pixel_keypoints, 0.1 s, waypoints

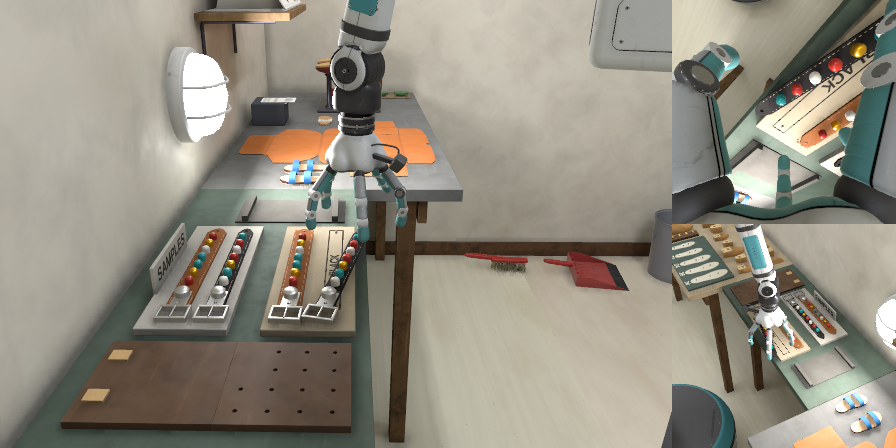R 34 -16 989, 0 92 40, -97 -9 22, 145, tips 0 -78 147, 112 -37 129, 48 66 147, -48 66 147, -113 -37 129. Base. Camera 437, -1 -92 -40

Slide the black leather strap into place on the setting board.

R519391503559495505480484500t500506500i500500500m492488500r508489500l500501500 B500500500
